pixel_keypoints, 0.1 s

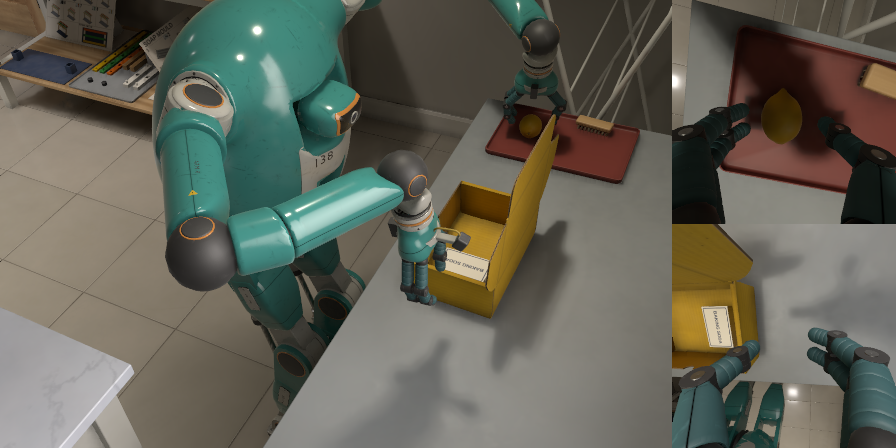R 156 90 1187, 27 67 69, -44 72 -54, 50, tips 0 -35 146, 12 33 147, -12 33 147. L 445 -242 1654, 15 55 82, 95 15 -28, 72, tips 0 45 146, 12 -44 147, -12 -44 147. Base. Camera 1835, -8 -73 -68

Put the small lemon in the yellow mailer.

R580508500602555501585608499t500500500i500500500m500500500 L697292507715352506671345507t500500500i500500500m500500500
